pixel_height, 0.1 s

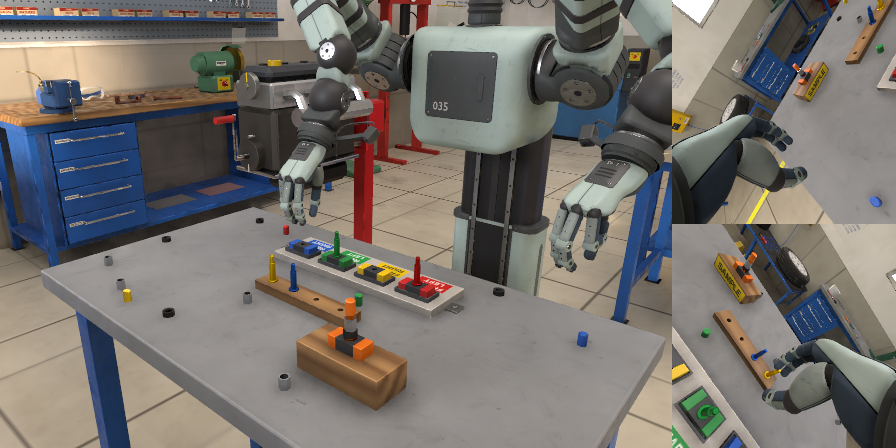R -51 291 861, 1 100 1, -54 1 -84, 28, tips 12 19 104, 20 59 105, 5 60 105, -8 34 55. L 288 257 602, 0 100 1, 84 -1 55, 34, tips 13 -16 104, 20 -62 105, 5 -63 105, -9 -34 55. Base. Camera 411, 0 34 94, 100 0 0

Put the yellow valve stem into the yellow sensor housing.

R281221115499484500499t500501500i500500500m500501500r500500500 L577255154500500500501t500501500i500500500m500500500r501501500 B500500500
